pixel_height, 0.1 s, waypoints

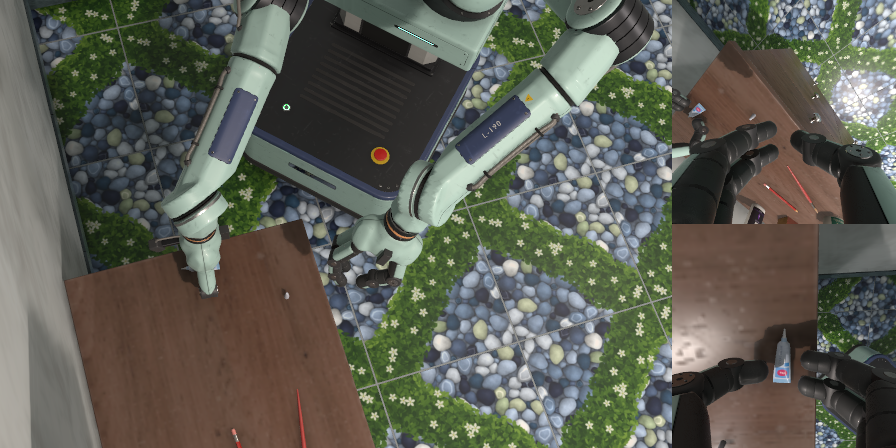R -85 1682 553, 2 100 -1, -20 2 98, 32, tips 0 -28 158, 15 27 160, -15 26 160. L 177 1570 502, -30 94 -17, 92 24 -30, 14, tips 0 19 177, 15 -18 178, -15 -18 178. Camera 1697, 9 93 35, 100 -9 0

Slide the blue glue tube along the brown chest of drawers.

R203263010500499501500t500500500i500500500m500501499 L354274127500499501499t500500500i500500500m500500500
